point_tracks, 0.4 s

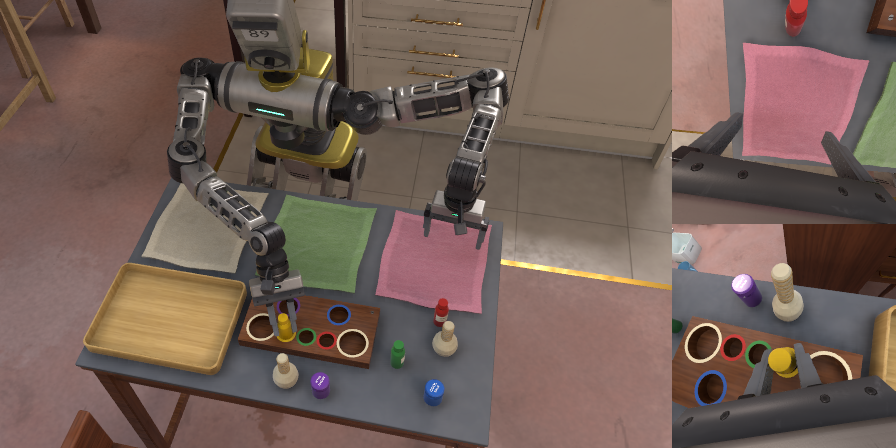R -113 229 1418, 16 95 28, -97 20 -13, 29. L 269 30 1476, 3 63 77, -95 -23 23, 110. Base. Camera 1300, -3 -63 -77
0: (273.8, 276.6, 1.384)
1: (294.6, 324.3, 1.421)
2: (272.9, 329.2, 1.415)
10: (458.0, 201.6, 1.383)
11: (424.3, 229.2, 1.490)
12: (480.0, 242.7, 1.461)
base: (0.000, 0.000, 0.000)

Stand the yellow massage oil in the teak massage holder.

0: (274.1, 279.3, 1.391)
1: (293.9, 326.9, 1.428)
2: (274.1, 331.3, 1.422)
10: (458.0, 201.5, 1.383)
11: (424.3, 229.2, 1.490)
12: (480.0, 242.7, 1.461)
